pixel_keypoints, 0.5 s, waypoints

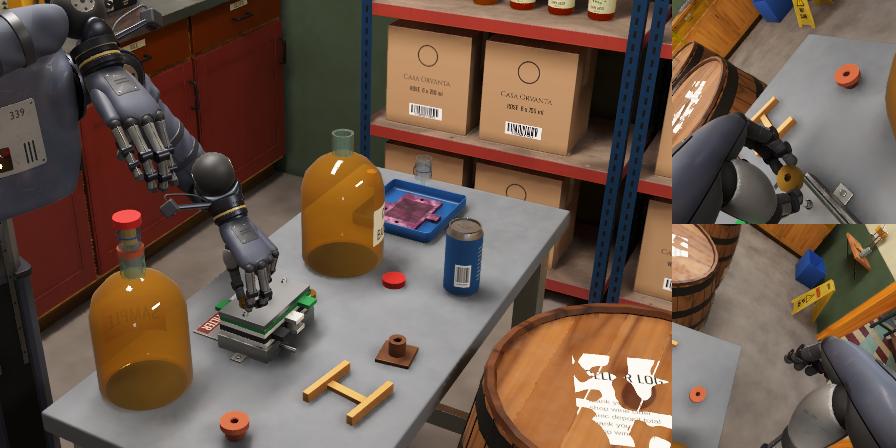R -261 -80 1267, 0 88 47, 68 35 -64, 96, tips 15 -12 123, 21 106 124, 4 106 125, -13 107 122, -28 104 102. L -152 128 1591, 1 88 47, -64 -36 68, 21, tips 15 -28 124, 24 -64 125, 6 -64 125, -10 -41 57, -22 -41 51. Camera 987, 0 -88 -47

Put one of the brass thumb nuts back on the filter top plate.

R301287500 L405517514404603510414611518t501489497i499504499m501505498r499498499l500500500
